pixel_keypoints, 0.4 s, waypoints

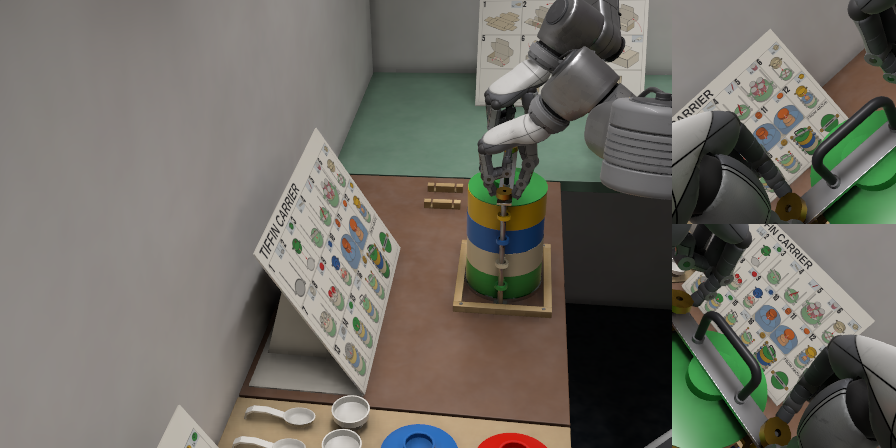R 313 -146 1529, 8 85 53, -98 15 -10, 10, tips 15 31 134, 16 68 135, 7 48 71, -11 45 62. L 276 -57 1393, 7 85 52, 94 13 -33, 10, tips 16 -32 134, 16 -69 135, 7 -47 71, -11 -45 63. Base. Camera 950, -7 -85 -53

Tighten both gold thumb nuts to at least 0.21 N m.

R674286499676382495667377504t502525491i504476491m500501497r500501498 L669348499670452497663444502t502475491i504525491m500499497r500499498 B500500500
